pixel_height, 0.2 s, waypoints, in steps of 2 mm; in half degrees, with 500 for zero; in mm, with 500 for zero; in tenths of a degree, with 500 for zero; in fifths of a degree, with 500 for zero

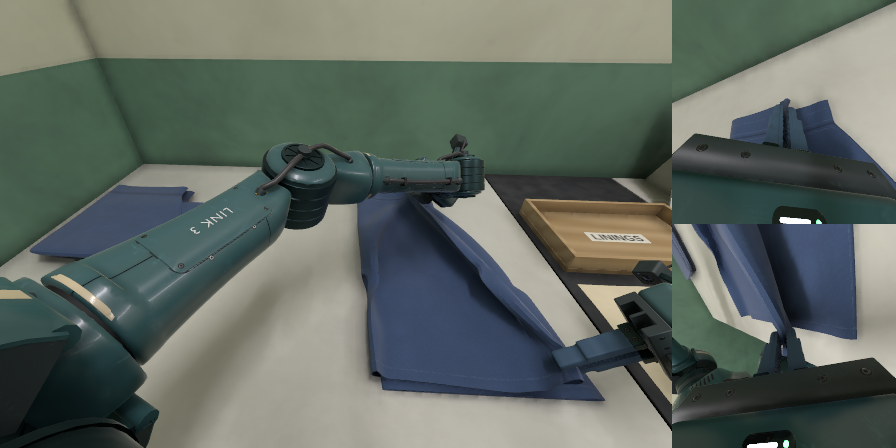R 283 340 173, -73 69 4, 68 73 -5, 10. L 190 344 604, -13 55 82, 79 56 -25, 5. Base. Head 26 37. Camera 1204, 0 60 80, 100 0 0

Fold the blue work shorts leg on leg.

R570370423500500503496 L415188426501501501498 B500500500 E500500
